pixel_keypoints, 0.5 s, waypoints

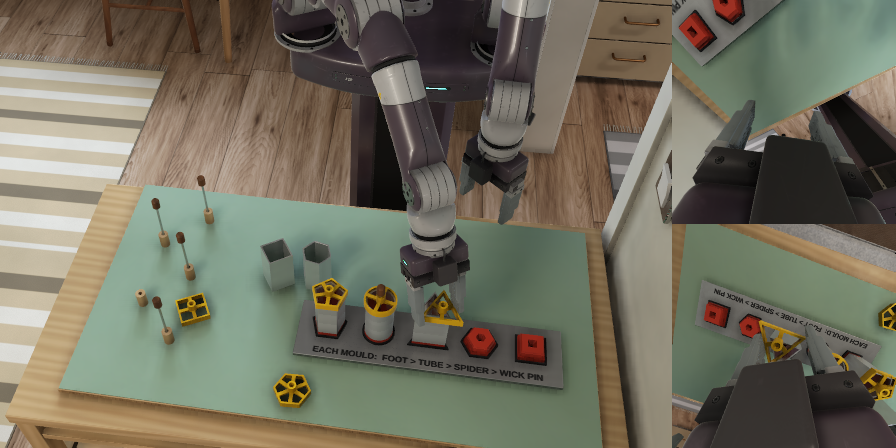R 162 136 1220, 12 84 52, -93 28 -24, 59. L 259 -41 1319, 0 65 76, -65 -58 49, 79. Base. Camera 2018, 0 -65 -76

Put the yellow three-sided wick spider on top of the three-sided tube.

R589521518612604515574622517 L659388500627440500670488500 B500500500
